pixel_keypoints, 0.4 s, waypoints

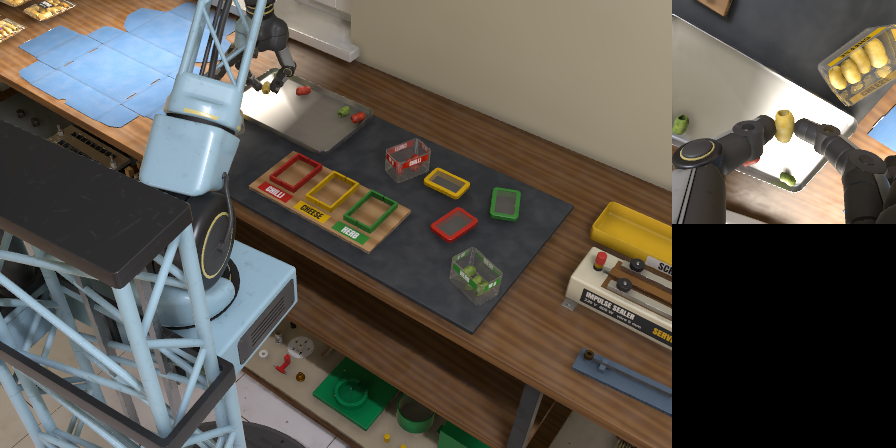R -158 -320 1743, 1 71 70, -98 -12 14, 16, tips 0 -20 176, 30 117 163, 0 20 178, -30 117 163. Base. Camera 1119, 0 -71 -70

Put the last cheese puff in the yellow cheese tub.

R384233489393303491384305486t500502499i500500500m500497499r500500500 B500500500
